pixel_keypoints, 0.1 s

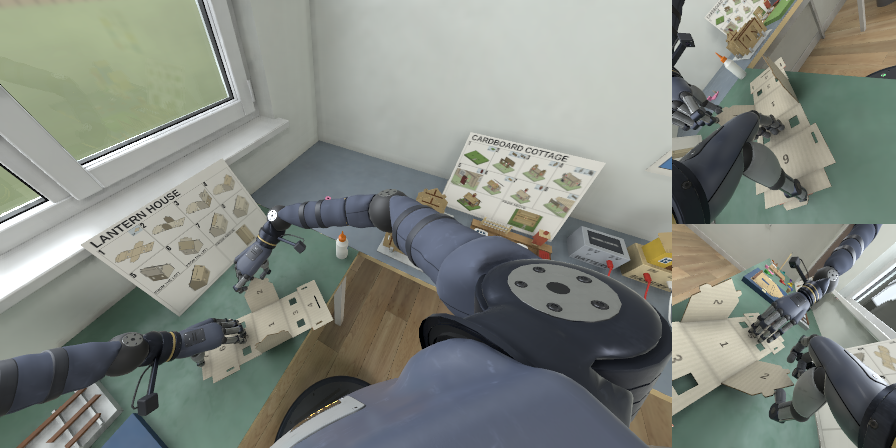R -246 182 674, -20 76 61, -59 41 -70, 28, tips 16 18 106, 16 78 107, 6 44 74, -10 40 66, -21 39 60. L -305 339 603, 2 64 77, -85 41 -33, 94, tips 15 9 124, 21 -101 125, 5 -100 124, -13 -102 122, -28 -101 104. Base. Camera 691, 0 -66 -75

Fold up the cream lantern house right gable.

R416557454423593453411604463t502501500i500500500m500500500r501500500l500500500 L367670511367705509407671506t500497500i500499500m499499501l500499500 B500500500
